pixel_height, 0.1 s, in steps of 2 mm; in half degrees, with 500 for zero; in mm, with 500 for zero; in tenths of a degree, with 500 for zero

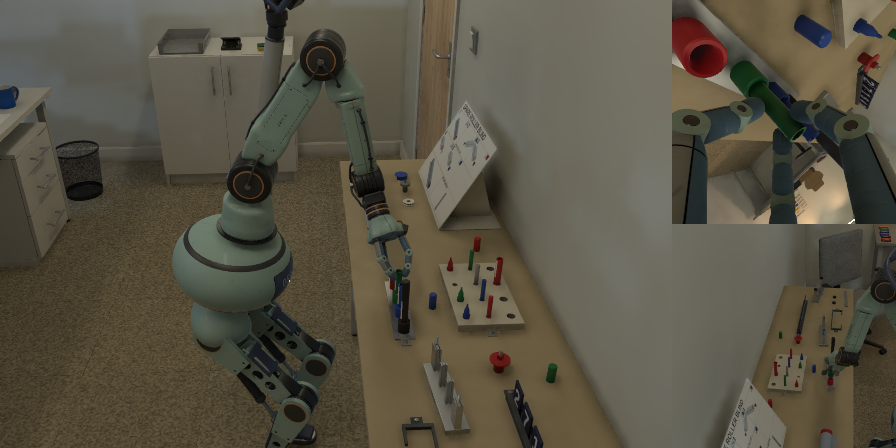R 145 926 1393, 28 70 -65, 27 -71 -65, 24, tips 0 -27 147, 15 7 149, -15 7 149. Base. Camera 1793, 0 49 87, 100 1 0

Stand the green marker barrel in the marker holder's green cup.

R397267440500500500502t500498500i502501500m498501500
